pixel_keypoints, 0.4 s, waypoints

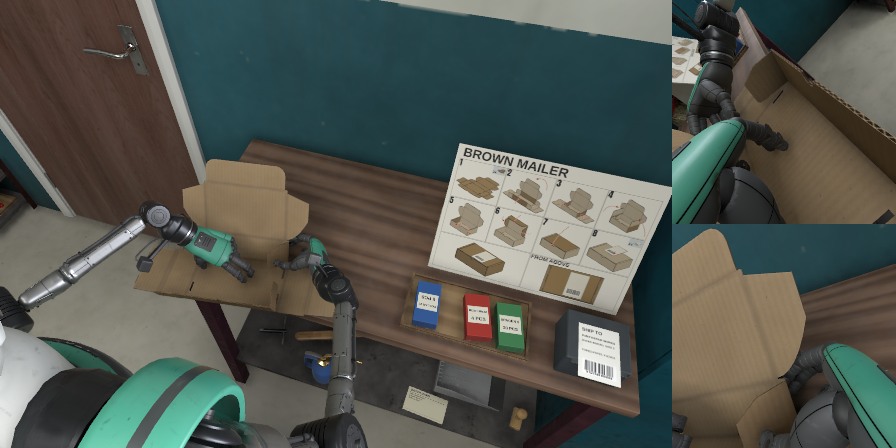R -122 68 1110, -84 5 53, 32 -75 58, 43, tips 16 18 124, 24 76 126, 6 75 125, -10 40 66, -22 39 60. L -260 110 1106, 9 48 87, -95 -23 23, 96, tips 17 10 123, 23 -96 126, 7 -106 125, -10 -40 66, -22 -39 59. Base. Camera 1737, -1 -61 -79

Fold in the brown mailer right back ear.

R490540502443555504452527500t499502500i500500500m500500500r500500500l501500500 L375544512370567509408585513t497497501i506501501m500500500r500500500l500500500
